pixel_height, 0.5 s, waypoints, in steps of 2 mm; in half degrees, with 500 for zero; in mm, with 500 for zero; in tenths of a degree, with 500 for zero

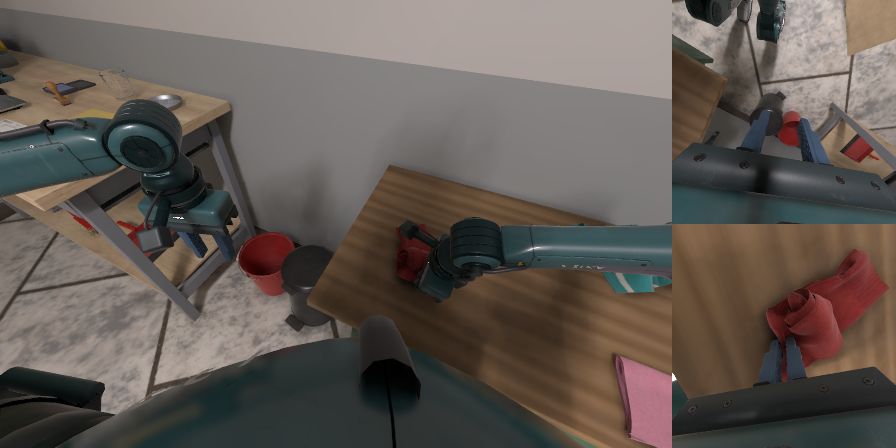R 183 474 278, -4 95 30, 49 -24 84, 8. L -206 346 257, 0 100 0, -99 0 12, 40. Base. Camera 1294, 0 73 68, 100 0 0

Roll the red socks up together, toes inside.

R422276410500500500492 L214250474 B500500500
